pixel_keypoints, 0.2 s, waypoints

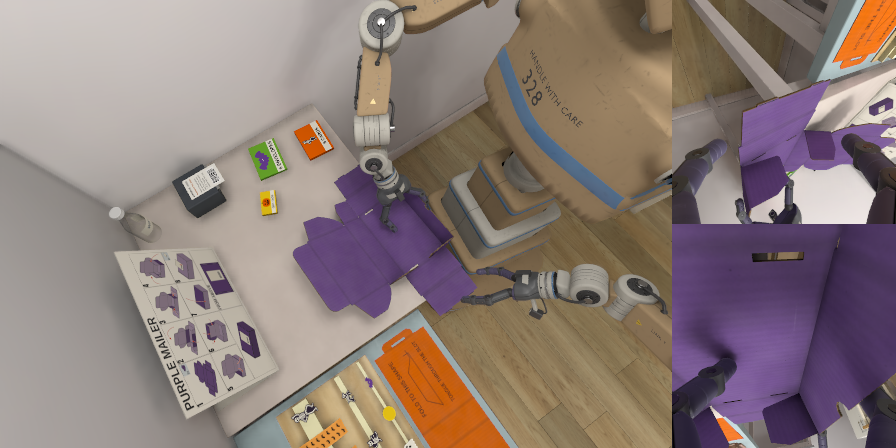R 201 -20 996, 48 59 65, 80 -60 -4, 86, tips 0 -52 146, 0 51 146. L 346 152 902, -74 11 66, -56 44 -70, 105, tips 0 61 146, 0 -61 147. Base. Camera 971, -7 -33 -94

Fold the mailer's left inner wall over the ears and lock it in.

R555447508559503508585472506t500504501i500497500 L685598529625615519641576527t500500500i500500500 B500500500
